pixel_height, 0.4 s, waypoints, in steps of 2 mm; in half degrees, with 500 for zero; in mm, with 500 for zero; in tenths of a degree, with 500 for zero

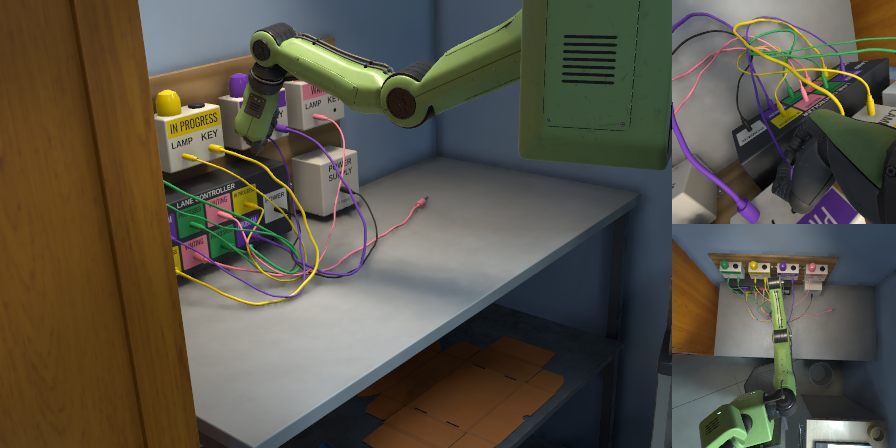R -164 413 1554, -2 61 79, -49 68 -54, 0, tips 19 38 104, 19 52 107, 7 45 63, -10 43 56. Base. Camera 1455, -2 36 93, 100 6 0

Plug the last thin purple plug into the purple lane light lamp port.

R263138522501500501501t499500500i500504498m500500506r500497506 B500500500
